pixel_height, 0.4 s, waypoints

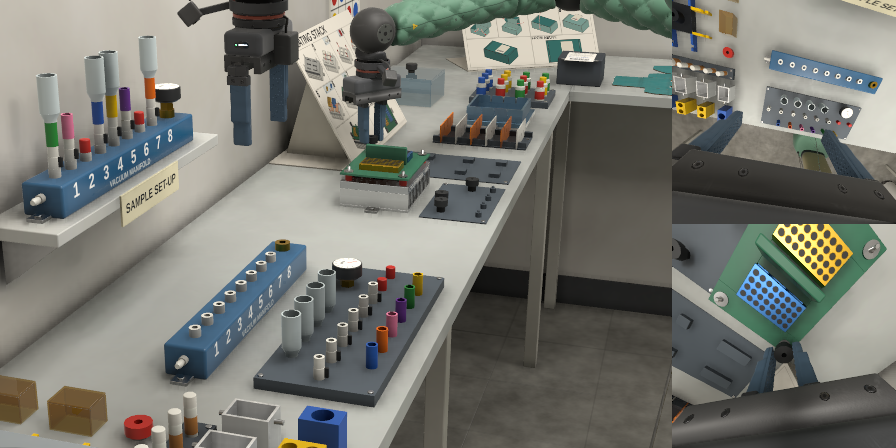R 72 585 2147, 0 100 0, -82 0 -57, 24. L -91 349 1339, 0 100 0, 31 0 95, 110. Base. Camera 678, 0 34 94, 100 0 0

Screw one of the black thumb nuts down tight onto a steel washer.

R370134093501602500491 L260122328 B500500500
